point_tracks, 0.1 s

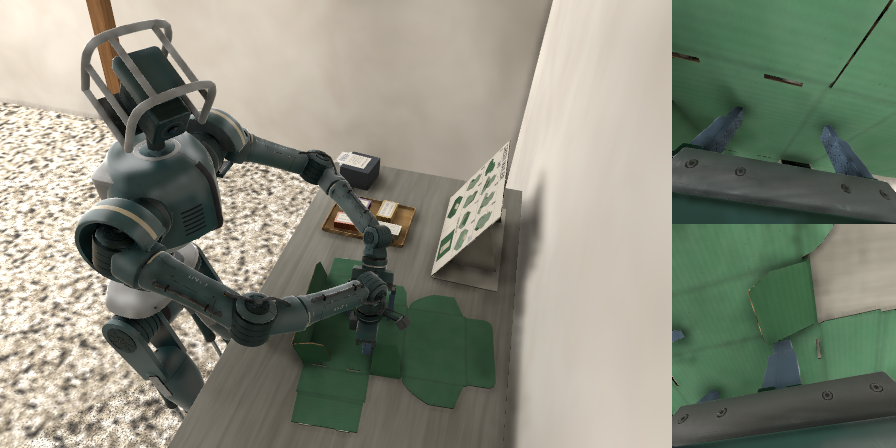R 77 310 1389, -1 79 61, -17 60 -78, 0. L 89 240 1509, -10 98 14, 99 12 -12, 100. Base. Camera 1136, 2 -79 -62
0: (368.2, 314.4, 1.315)
1: (366.5, 344.5, 1.397)
2: (365.5, 350.7, 1.381)
10: (372.7, 268.4, 1.492)
11: (389.8, 314.7, 1.502)
12: (345.9, 308.5, 1.516)
base: (0.000, 0.000, 0.000)

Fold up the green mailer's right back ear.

0: (359.3, 315.1, 1.298)
1: (357.8, 345.4, 1.380)
2: (356.7, 351.8, 1.364)
10: (371.6, 271.2, 1.498)
11: (388.8, 317.1, 1.508)
12: (345.0, 311.0, 1.523)
